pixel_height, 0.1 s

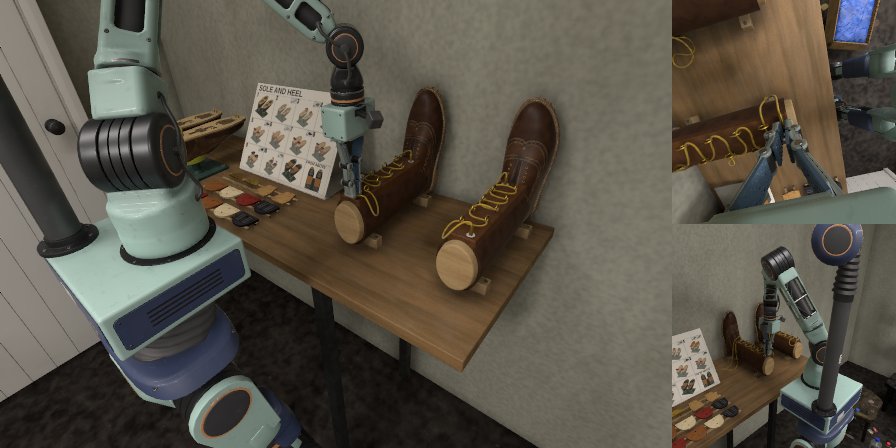R 6 373 722, 0 100 1, -66 0 -75, 6. Base. Camera 534, -4 54 84, 100 8 0

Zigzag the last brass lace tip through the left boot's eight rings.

R352186160500500500510 B500500500
